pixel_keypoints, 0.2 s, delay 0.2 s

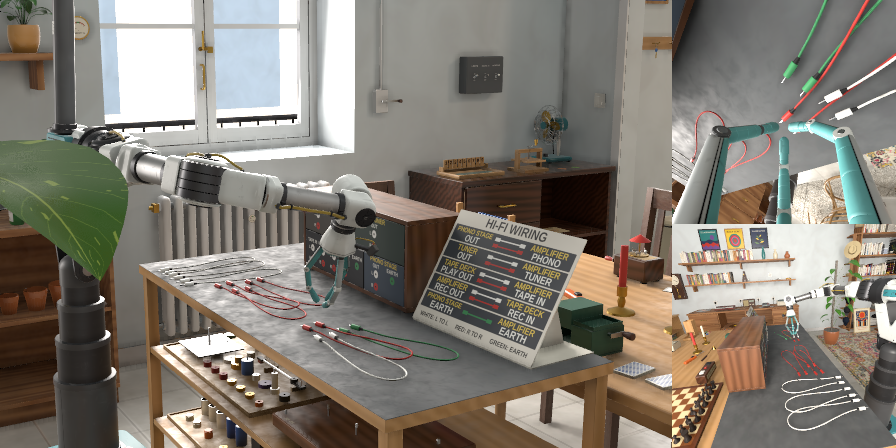R -30 184 2219, -23 86 46, -65 22 -73, 17, tips 0 -15 199, 13 7 199, -12 8 199. Base. Camera 700, 0 -98 -20

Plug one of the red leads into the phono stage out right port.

R497557501491615502480622500t500498500i502501501m498501501 B500500500
